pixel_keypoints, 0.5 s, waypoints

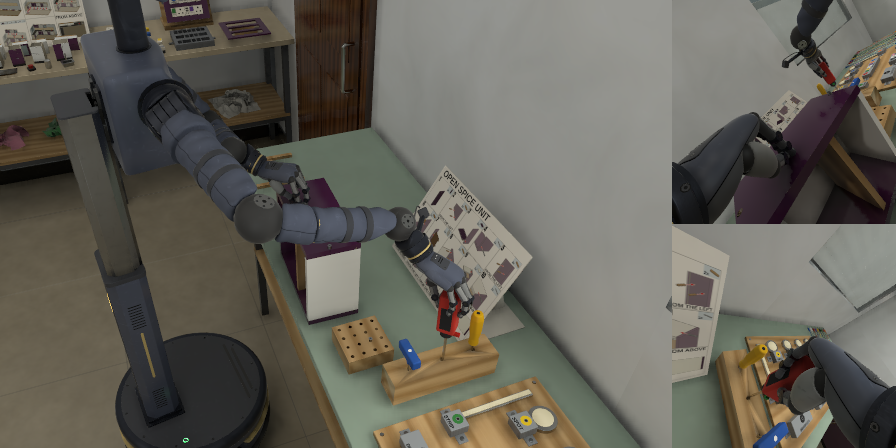R 251 176 1363, 9 85 52, 89 17 -42, 21, tips 6 30 122, 21 53 121, 3 81 128, -13 83 122, -30 63 109. L -96 -54 1608, 48 77 42, -82 21 54, 0, tips 14 -48 121, 24 -49 125, 7 -57 128, -10 -41 63, -21 -40 57. Base. Camera 2086, 1 -78 -63

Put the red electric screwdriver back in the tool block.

R612555504604617501615621506t510520494i499501501m502478495r500497500l503500500 L442419505461475506468473506t502502501i498505498m500511495r500500500l500500500 B500500500
